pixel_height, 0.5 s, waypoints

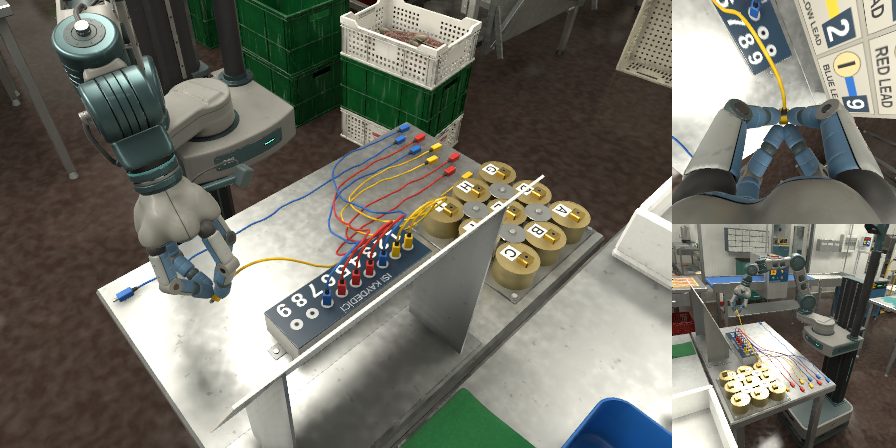R -175 552 435, 26 93 -25, -50 -10 -86, 9, tips 0 -18 156, 18 0 155, 0 9 152, -10 0 151. Base. Camera 717, 0 71 71, 100 1 0

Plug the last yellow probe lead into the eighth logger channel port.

R265266141538524445491t500510495i482499491m500493496r507500496 B500500500
